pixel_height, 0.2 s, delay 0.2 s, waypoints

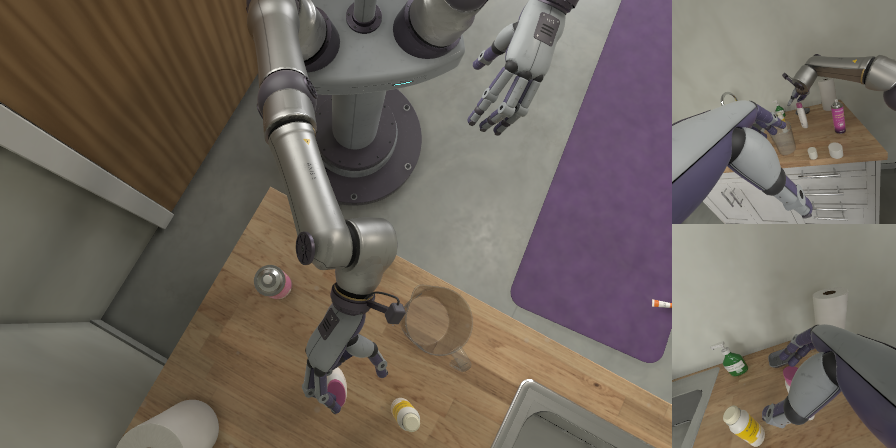R 35 844 -109, 39 67 -63, -85 1 -52, 74, tips 17 6 137, 27 97 138, 6 97 138, -11 30 88. L 235 763 357, -40 88 -26, 12 33 94, 106, tips 17 12 136, 28 -115 137, 6 -116 138, -18 -116 134. Camera 1054, 0 98 18, 100 0 0

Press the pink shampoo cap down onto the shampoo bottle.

R360381200500500500500t500500500i500500500m500500500r500500499 L480090291
